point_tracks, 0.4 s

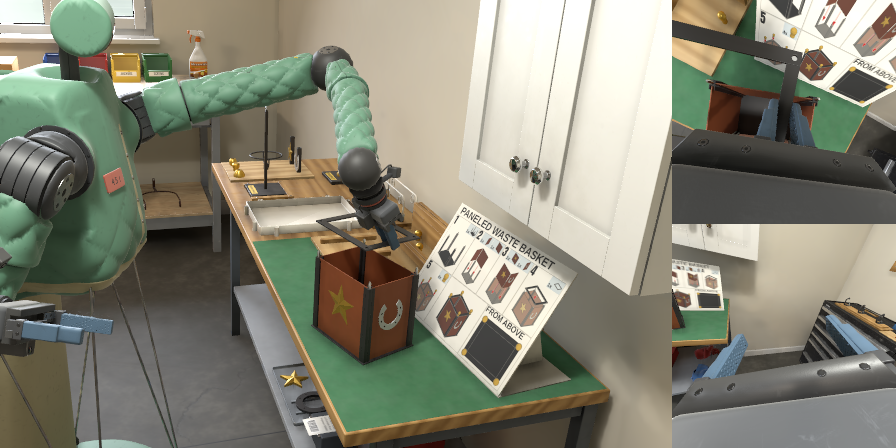R -338 147 946, 99 13 0, 0 -5 -100, 110. L 120 39 1524, 35 72 60, 56 35 -75, 18. Camera 846, 5 -93 -37
0: (2.4, 318.1, 0.946)
1: (104.5, 325.2, 1.011)
2: (70.9, 335.1, 0.881)
10: (372.3, 200.2, 1.452)
11: (394.6, 243.6, 1.510)
12: (384.1, 237.3, 1.538)

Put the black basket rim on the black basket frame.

0: (2.2, 318.0, 0.946)
1: (104.3, 325.2, 1.010)
2: (70.7, 334.8, 0.881)
10: (376.4, 222.0, 1.392)
11: (395.9, 263.9, 1.459)
12: (389.7, 260.2, 1.474)
